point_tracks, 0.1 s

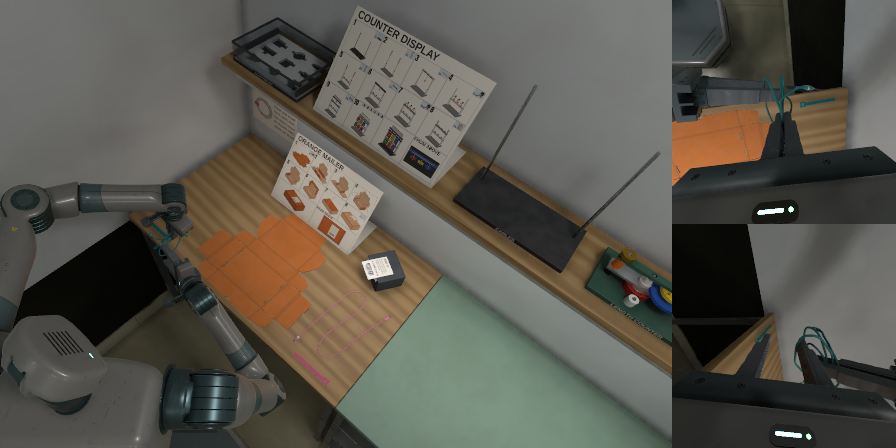R -571 105 1498, -64 -50 58, 10 -80 -59, 50. L -541 34 1475, -31 42 85, -73 -68 6, 3. Base. Camera 2308, 11 -56 -82
0: (181.6, 274.4, 1.429)
1: (167.2, 262.0, 1.519)
2: (164.5, 246.1, 1.478)
10: (171.9, 217.8, 1.372)
11: (169.5, 230.8, 1.476)
12: (174.4, 235.6, 1.474)
base: (0.000, 0.000, 0.000)

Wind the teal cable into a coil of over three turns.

0: (184.4, 273.7, 1.437)
1: (169.5, 261.0, 1.526)
2: (166.1, 245.7, 1.482)
10: (170.5, 217.0, 1.373)
11: (169.8, 231.4, 1.476)
12: (174.0, 235.4, 1.474)
